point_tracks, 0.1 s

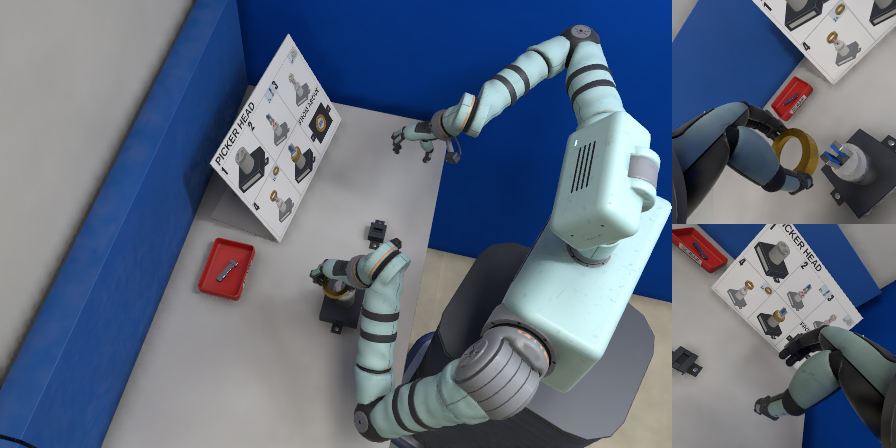R 172 -159 1436, -3 49 87, -91 -37 18, 54, tips 13 6 104, 18 72 105, 4 72 106. L 0 124 1332, -3 49 87, 94 30 -14, 51, tips 13 -7 104, 17 -70 105, 3 -70 105. Base. Camera 1397, 3 -49 -87
0: (418.1, 119.6, 1.331)
1: (425.8, 158.6, 1.429)
2: (395.4, 147.1, 1.442)
3: (0.013, 0.006, 0.104)
4: (0.018, 0.072, 0.105)
5: (0.004, 0.072, 0.106)
10: (336.8, 256.6, 1.228)
11: (350.9, 287.0, 1.327)
12: (319.3, 276.5, 1.337)
13: (0.013, -0.007, 0.104)
14: (0.017, -0.070, 0.105)
15: (0.003, -0.070, 0.105)
base: (0.000, 0.000, 0.000)

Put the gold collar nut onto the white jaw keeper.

0: (418.4, 119.4, 1.331)
1: (426.0, 158.5, 1.429)
2: (395.6, 147.0, 1.443)
3: (0.013, 0.005, 0.104)
4: (0.018, 0.073, 0.105)
10: (345.9, 247.1, 1.243)
11: (355.9, 276.6, 1.344)
12: (331.2, 268.5, 1.352)
13: (0.014, -0.030, 0.101)
14: (0.017, -0.055, 0.103)
15: (0.003, -0.061, 0.103)
